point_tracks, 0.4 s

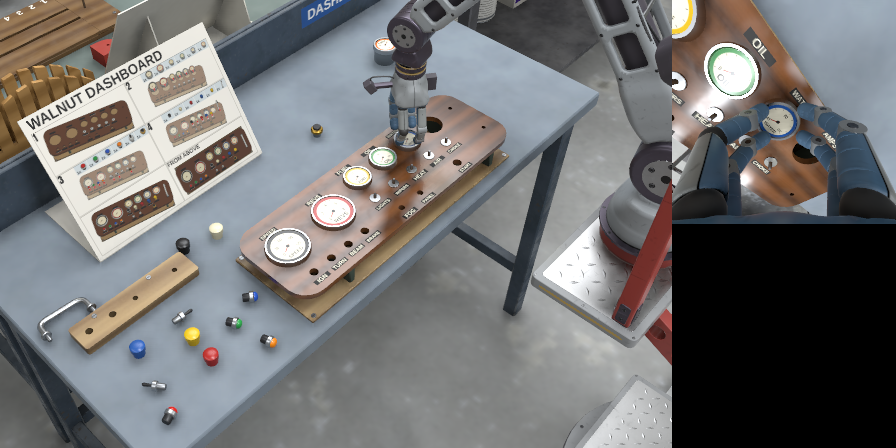R 144 -193 1643, 1 67 74, -16 -73 66, 31, tips 19 -24 147, 18 23 147, -18 22 147, -18 -25 147. Base. Camera 1184, 0 -67 -74
0: (408.4, 82.5, 1.554)
1: (407.8, 137.4, 1.626)
2: (402.4, 121.2, 1.660)
3: (0.019, -0.024, 0.147)
4: (0.018, 0.023, 0.147)
5: (-0.018, 0.022, 0.147)
6: (-0.018, -0.025, 0.147)
base: (0.000, 0.000, 0.000)

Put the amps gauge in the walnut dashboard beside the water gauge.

0: (402.1, 48.2, 1.611)
1: (403.0, 107.4, 1.673)
2: (395.2, 82.7, 1.728)
3: (0.018, -0.040, 0.147)
4: (0.018, 0.041, 0.146)
5: (-0.018, 0.040, 0.146)
6: (-0.018, -0.041, 0.147)
